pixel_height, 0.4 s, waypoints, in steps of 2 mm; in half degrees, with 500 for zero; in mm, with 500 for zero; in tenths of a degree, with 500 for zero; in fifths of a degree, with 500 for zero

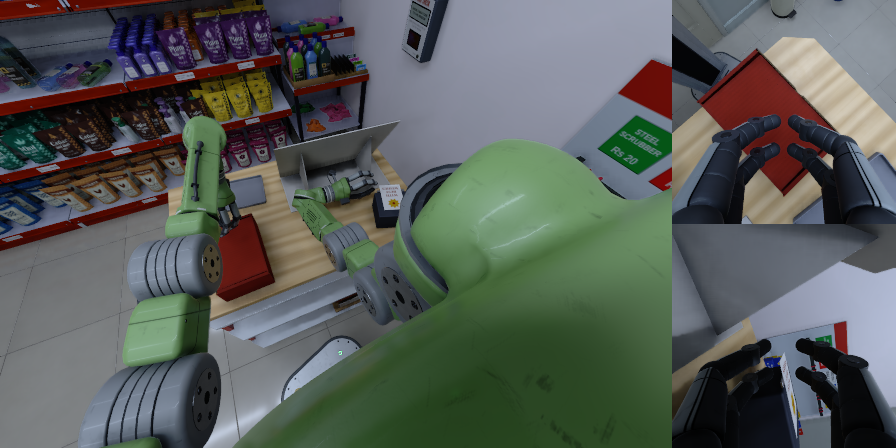R 128 639 594, 93 2 35, 9 -98 -18, 26, tips 18 -21 147, 18 21 146, -18 21 146, -18 -21 147. L -324 564 352, -14 93 -35, -93 0 36, 7, tips 19 11 147, 18 -11 147, -18 -12 146, -18 12 146. Base. Head -41 57. Camera 1584, 0 84 54, 100 0 0

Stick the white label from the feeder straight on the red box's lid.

R370182471500501501499t500500500i500500501m500499500r500500500 L221227510500499499500t500500500i500500500m500500500r500500500 B500500500
